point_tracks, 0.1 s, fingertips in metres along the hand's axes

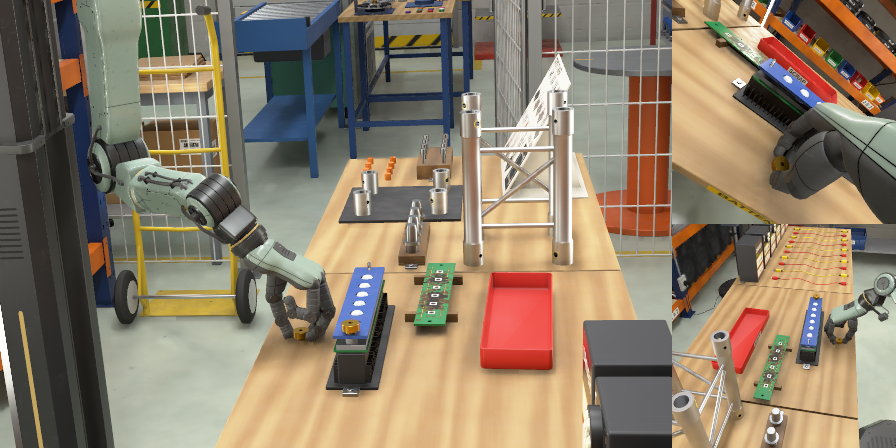R -59 174 1862, 6 95 30, 99 -1 -14, 20, tips 19 36 149, 31 75 150, 8 75 150, -13 48 80. Camera 736, -6 -95 -30
0: (294.8, 259.2, 1.826)
1: (287.7, 327.1, 1.865)
2: (311.6, 327.1, 1.859)
3 thumb: (0.019, 0.036, 0.149)
4 index: (0.031, 0.075, 0.150)
5 middle: (0.008, 0.075, 0.150)
6 ring: (-0.013, 0.048, 0.080)

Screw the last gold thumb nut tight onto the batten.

0: (294.8, 259.2, 1.826)
1: (292.2, 327.2, 1.864)
2: (307.0, 327.2, 1.860)
3 thumb: (0.020, 0.045, 0.146)
4 index: (0.030, 0.072, 0.149)
5 middle: (0.008, 0.069, 0.148)
6 ring: (-0.013, 0.049, 0.077)
